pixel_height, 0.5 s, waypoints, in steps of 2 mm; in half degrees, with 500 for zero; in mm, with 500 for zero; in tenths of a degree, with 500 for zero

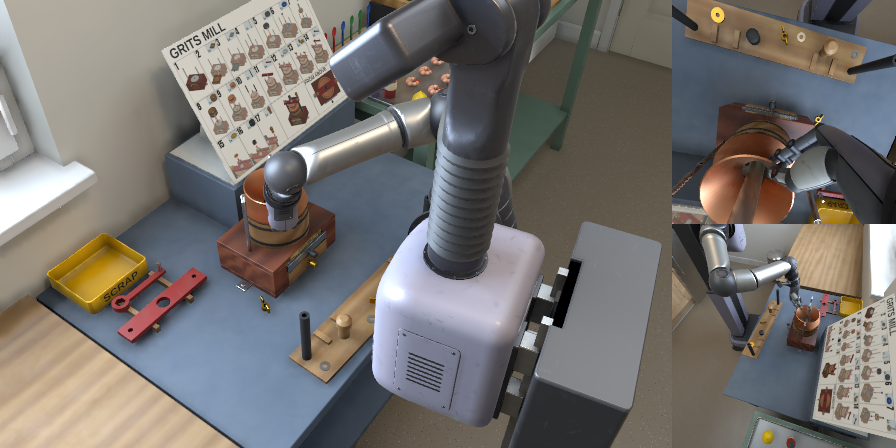R -108 850 953, -24 46 86, 7 89 -45, 0, tips 12 32 104, 20 44 106, 5 45 105, -8 36 47. Base. Camera 1795, 0 69 73, 100 1 0

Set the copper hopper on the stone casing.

R281206470500499500506t500496500i500503501m500504500r500500500
